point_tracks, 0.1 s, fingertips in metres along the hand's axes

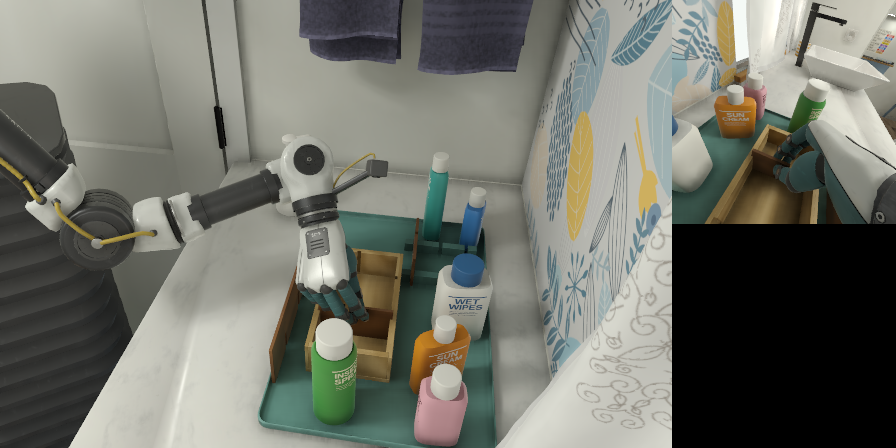R 31 125 818, 39 78 49, -15 58 -80, 1, tips 16 39 124, 24 55 126, 7 54 125, -10 43 56, -22 42 51. Base. Camera 674, 1 -78 -62
0: (323.7, 246.2, 0.759)
1: (357.3, 304.1, 0.826)
2: (355.6, 314.2, 0.810)
3 thumb: (0.016, 0.039, 0.124)
4 index: (0.024, 0.055, 0.126)
5 middle: (0.007, 0.054, 0.125)
6 ring: (-0.010, 0.043, 0.056)
7 little: (-0.022, 0.042, 0.051)
base: (0.000, 0.000, 0.000)

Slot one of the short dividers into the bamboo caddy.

0: (323.9, 246.4, 0.758)
1: (357.5, 304.0, 0.826)
2: (355.6, 314.8, 0.809)
3 thumb: (0.016, 0.037, 0.124)
4 index: (0.024, 0.057, 0.126)
5 middle: (0.007, 0.056, 0.125)
6 ring: (-0.010, 0.043, 0.055)
